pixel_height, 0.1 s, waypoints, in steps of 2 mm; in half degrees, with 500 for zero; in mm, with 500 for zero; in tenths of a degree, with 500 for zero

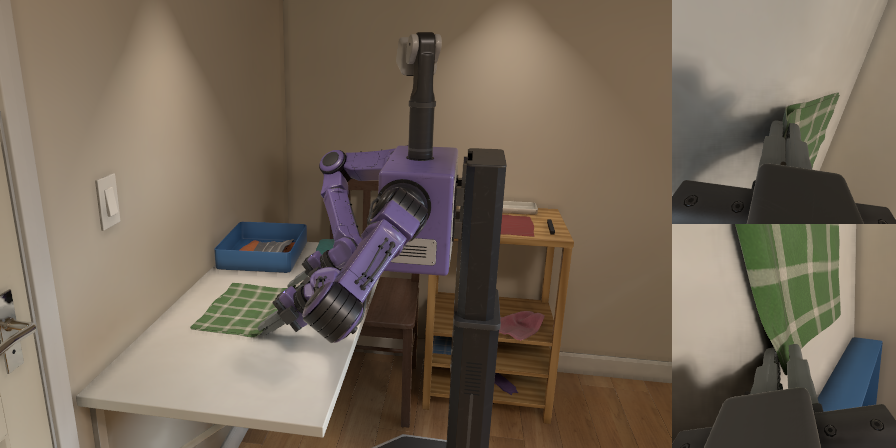R -123 726 1655, -77 61 18, -60 -79 12, 12. L -181 725 1399, -77 62 18, -60 -79 12, 5. Base. Camera 1526, 0 31 95, 100 0 0

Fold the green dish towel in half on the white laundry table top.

R293284402500500500502 L263325402500500500509 B500500500
